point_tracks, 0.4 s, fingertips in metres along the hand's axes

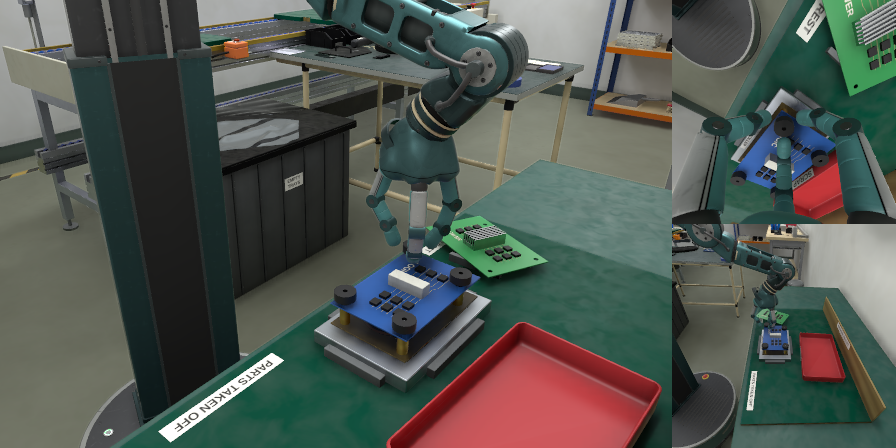R 97 22 708, 0 89 45, 82 26 -51, 35, tips 0 -26 152, 22 13 153, -22 13 152. Base. Camera 428, 0 -89 -46
0: (418.3, 150.1, 0.653)
1: (393.0, 234.4, 0.722)
2: (431.8, 246.4, 0.694)
3 thumb: (0.000, -0.026, 0.152)
4 index: (0.022, 0.013, 0.153)
5 middle: (-0.022, 0.013, 0.152)
base: (0.000, 0.000, 0.000)

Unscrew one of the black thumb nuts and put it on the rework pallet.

0: (418.2, 150.3, 0.652)
1: (407.8, 230.6, 0.731)
2: (416.5, 251.5, 0.682)
